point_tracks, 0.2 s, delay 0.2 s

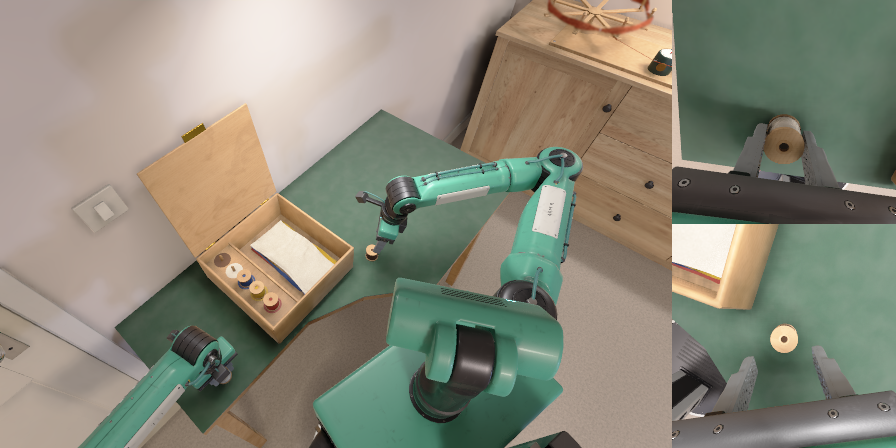R 122 43 1092, -18 54 82, 19 -80 57, 59. L -285 373 958, 1 57 82, 66 -62 42, 36. Base. Camera 1019, -2 -58 -82
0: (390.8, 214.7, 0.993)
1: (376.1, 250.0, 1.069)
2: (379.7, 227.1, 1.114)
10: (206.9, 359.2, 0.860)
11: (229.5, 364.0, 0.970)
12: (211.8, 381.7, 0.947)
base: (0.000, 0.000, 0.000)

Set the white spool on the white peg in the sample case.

10: (206.3, 359.0, 0.859)
11: (227.5, 365.4, 0.967)
12: (212.9, 380.0, 0.948)
